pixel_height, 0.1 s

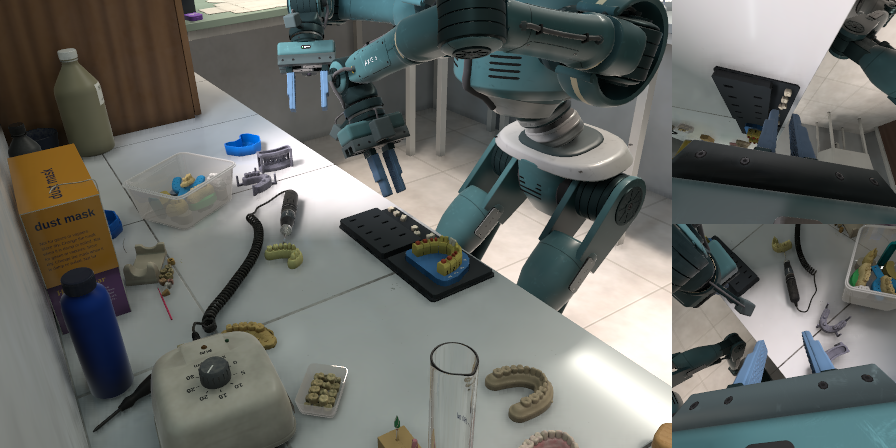R -76 373 1132, -1 77 -63, -100 0 1, 50. L 69 463 932, 29 82 -50, 87 -1 50, 16. Base. Camera 515, -3 49 87, 100 6 0

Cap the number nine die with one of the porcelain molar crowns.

R308103142 L392192041500500500500
